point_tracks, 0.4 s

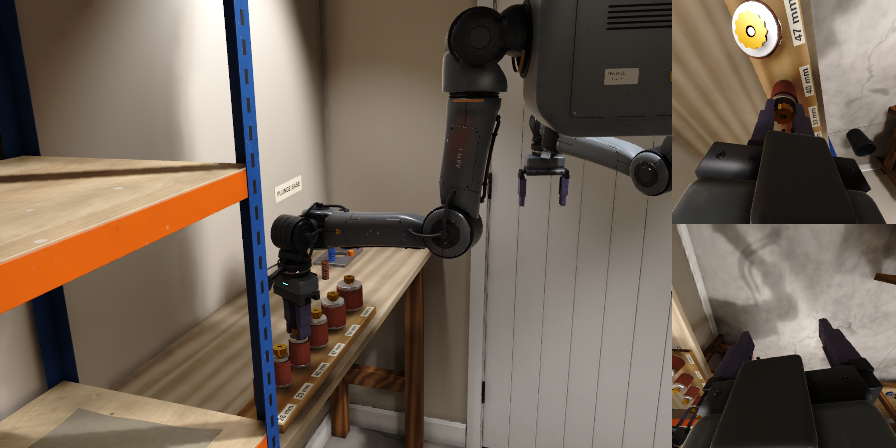R 548 -62 1642, 4 96 27, 99 -1 -11, 94. L -78 218 1286, 4 96 28, 65 19 -74, 27. Base. Camera 668, -4 -96 -27
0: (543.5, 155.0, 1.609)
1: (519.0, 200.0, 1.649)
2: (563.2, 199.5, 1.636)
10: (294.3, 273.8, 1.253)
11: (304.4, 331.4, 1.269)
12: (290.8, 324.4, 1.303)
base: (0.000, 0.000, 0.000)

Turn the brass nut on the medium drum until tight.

0: (543.5, 154.9, 1.610)
1: (518.9, 199.9, 1.649)
2: (563.1, 199.4, 1.636)
10: (294.4, 273.6, 1.254)
11: (296.5, 331.3, 1.270)
12: (298.8, 324.1, 1.303)
